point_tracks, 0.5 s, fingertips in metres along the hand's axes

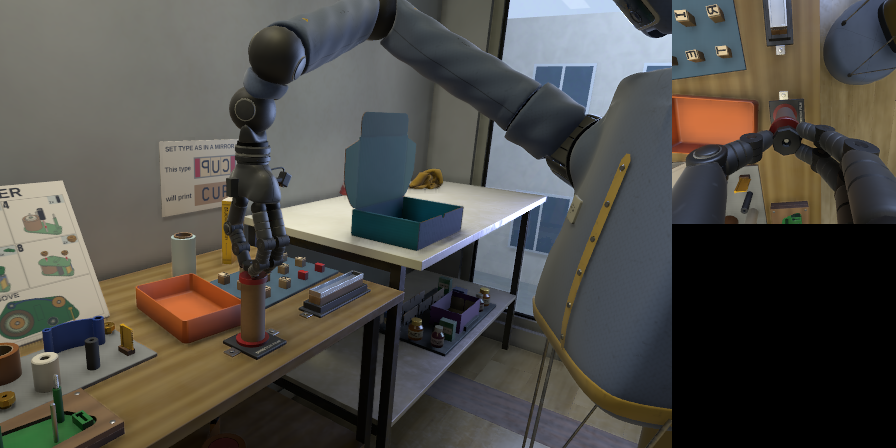R -150 66 835, -5 97 25, 72 20 -66, 27, tips 0 -25 176, 15 25 177, -15 25 177. Camera 438, 5 -97 -25
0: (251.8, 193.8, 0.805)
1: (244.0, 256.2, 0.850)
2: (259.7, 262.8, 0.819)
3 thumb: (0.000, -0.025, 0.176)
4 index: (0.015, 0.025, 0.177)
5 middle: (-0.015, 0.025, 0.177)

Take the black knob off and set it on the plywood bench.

0: (250.3, 191.8, 0.801)
1: (241.0, 257.8, 0.829)
2: (259.3, 258.1, 0.832)
3 thumb: (0.000, 0.006, 0.161)
4 index: (0.015, 0.000, 0.168)
5 middle: (-0.015, 0.002, 0.169)
